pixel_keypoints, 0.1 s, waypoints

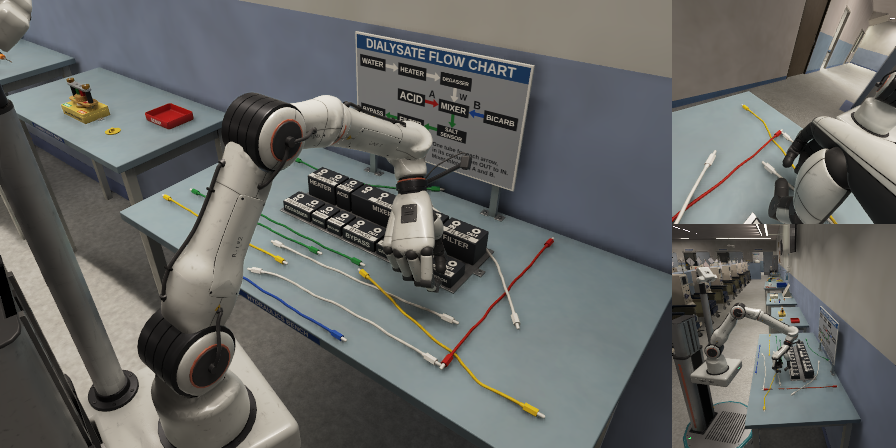R 216 119 1140, 36 81 46, -34 58 -74, 9, tips 25 45 154, 25 89 156, 9 62 106, -14 57 94, -30 55 84. Base. Camera 836, -5 -82 -57

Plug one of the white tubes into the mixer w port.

R584521496602586490598595495t499500500i499500499m500500500r500500500l500500500 B500500500
